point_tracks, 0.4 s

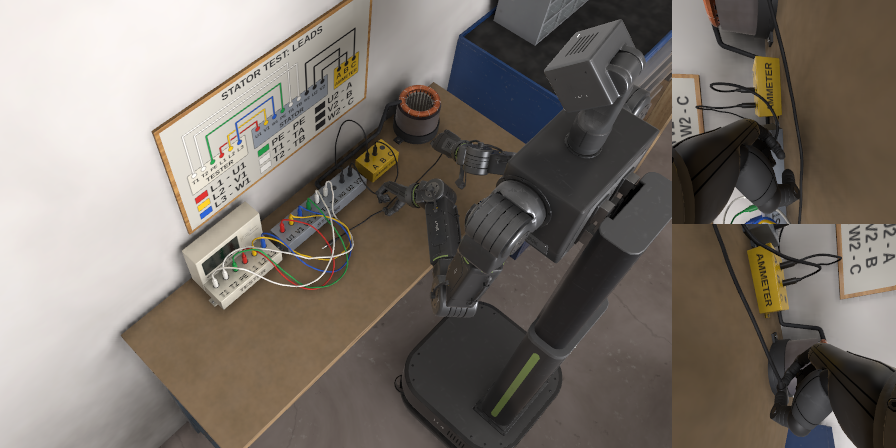R 310 -215 1882, 20 -7 98, -86 -50 14, 2, tips 14 28 91, 16 48 92, 6 38 52, -8 35 47, -18 35 43. L 121 -47 1807, -65 58 49, 34 80 -49, 8, tips 14 -25 90, 15 -54 92, 5 -37 63, -8 -34 55, -18 -33 50. Base. Camera 2383, 1 -53 -85
0: (442.1, 145.8, 1.765)
1: (447.3, 149.4, 1.881)
2: (440.4, 145.6, 1.884)
3: (0.014, 0.028, 0.091)
4: (0.016, 0.048, 0.092)
5: (0.006, 0.038, 0.052)
6: (-0.008, 0.035, 0.047)
7: (-0.018, 0.035, 0.043)
10: (410.4, 179.3, 1.749)
11: (381.1, 210.0, 1.801)
12: (377.4, 202.0, 1.814)
13: (0.014, -0.025, 0.090)
14: (0.015, -0.054, 0.092)
15: (0.005, -0.037, 0.063)
16: (-0.008, -0.034, 0.055)
17: (-0.018, -0.033, 0.050)
base: (0.000, 0.000, 0.000)

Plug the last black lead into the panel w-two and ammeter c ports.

0: (477.8, 132.9, 1.743)
1: (475.0, 139.8, 1.862)
2: (469.4, 135.4, 1.863)
3: (0.017, 0.046, 0.080)
4: (0.019, 0.032, 0.082)
7: (-0.018, 0.034, 0.044)
10: (411.8, 180.4, 1.747)
11: (382.3, 210.9, 1.799)
12: (378.7, 202.9, 1.813)
